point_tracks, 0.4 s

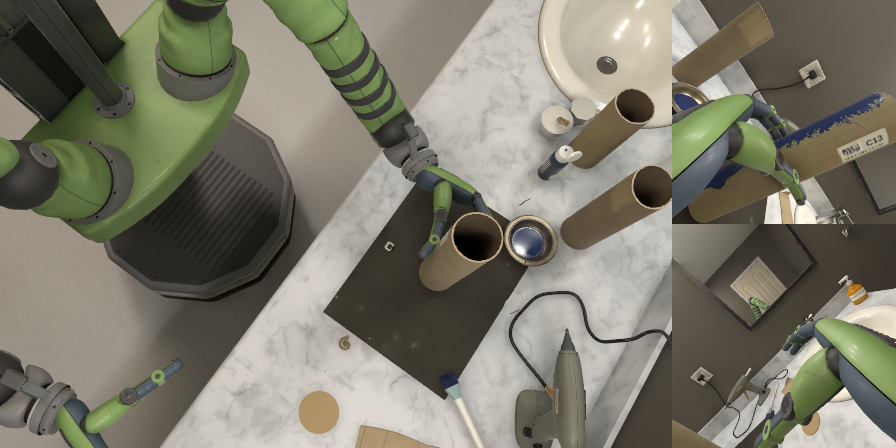R -199 253 691, 94 -18 28, 27 90 -34, 118, tips 15 -28 141, 23 110 144, 6 110 144. L 186 45 844, -9 94 -34, -100 -9 3, 72, tips 15 5 144, 23 -82 144, 6 -83 143. Camera 994, 0 -28 -96
0: (83.2, 444.4, 0.658)
1: (173.5, 364.9, 0.715)
2: (191.7, 473.7, 0.667)
3: (0.015, -0.028, 0.141)
4: (0.023, 0.110, 0.144)
5: (0.006, 0.110, 0.144)
10: (452.9, 182.5, 0.884)
11: (422.7, 248.8, 0.845)
12: (480.7, 253.9, 0.843)
13: (0.015, 0.005, 0.144)
14: (0.023, -0.082, 0.144)
15: (0.006, -0.083, 0.143)

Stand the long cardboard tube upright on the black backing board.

0: (83.2, 444.5, 0.658)
1: (173.5, 365.0, 0.715)
2: (191.7, 473.8, 0.667)
10: (450.9, 185.6, 0.904)
11: (426.2, 250.1, 0.860)
12: (474.2, 254.4, 0.859)
13: (0.015, -0.002, 0.146)
14: (0.023, -0.076, 0.143)
15: (0.006, -0.079, 0.143)
